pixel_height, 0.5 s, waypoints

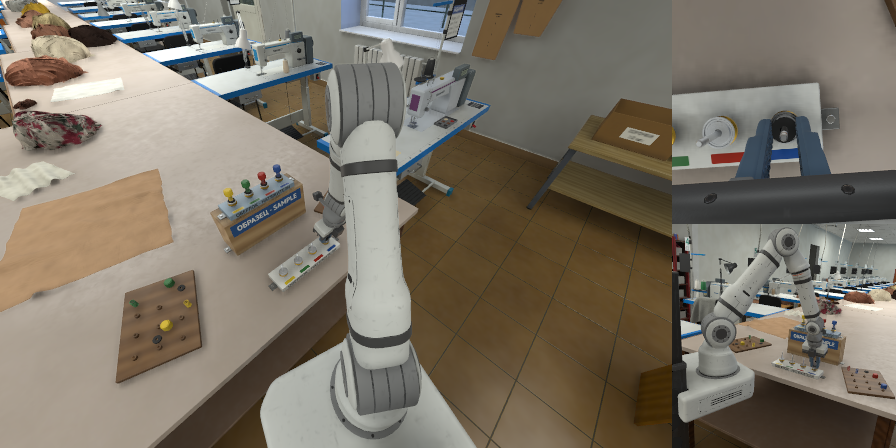R -37 673 571, -22 95 21, 71 0 71, 20. Base. Camera 730, 0 73 69, 100 0 0

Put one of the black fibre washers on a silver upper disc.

R324237052500500500515 B500500500
